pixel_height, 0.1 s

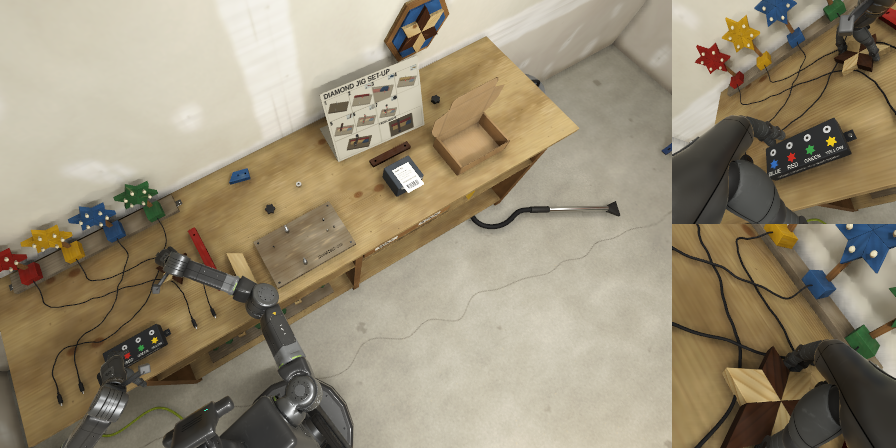R -655 1392 386, -2 100 1, -86 -2 52, 84, tips 15 -3 125, 23 95 126, 7 98 126, -10 40 60, -21 39 54. L -650 1223 24, 0 100 0, 68 0 -73, 96, tips 15 12 123, 24 -105 124, 6 -106 125, -10 -40 66, -22 -39 60. Base. Camera 1409, -2 93 37, 100 3 0

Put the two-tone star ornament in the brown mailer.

R172266019500500500485t500521501i500489501m499489500r500501498l500500498 L131367188501503501500t500500500i500500500m500500500r500500500l501500501
